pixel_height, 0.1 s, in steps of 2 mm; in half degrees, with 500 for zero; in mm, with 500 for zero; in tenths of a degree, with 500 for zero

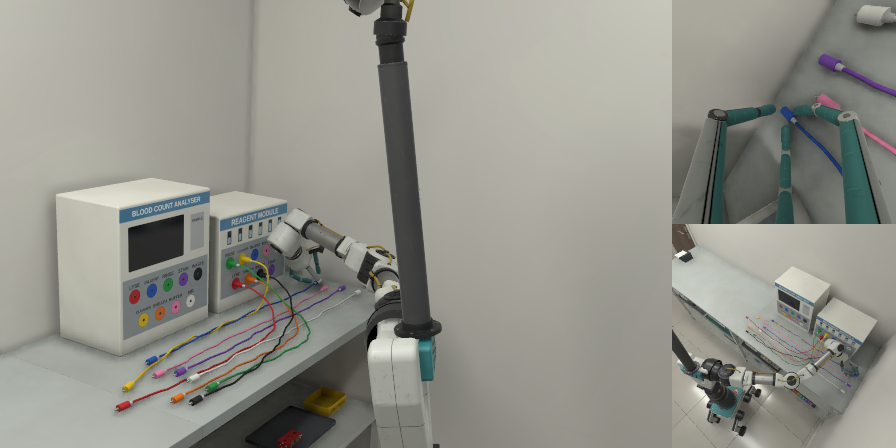R -26 734 2304, 35 62 71, -27 79 -55, 32, tips 0 -22 200, 18 14 199, -18 14 199. Base. Camera 1660, 1 23 97, 100 -6 0

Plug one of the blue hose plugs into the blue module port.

R311276468500500500508t500496500i504500500m496500500 B500500500
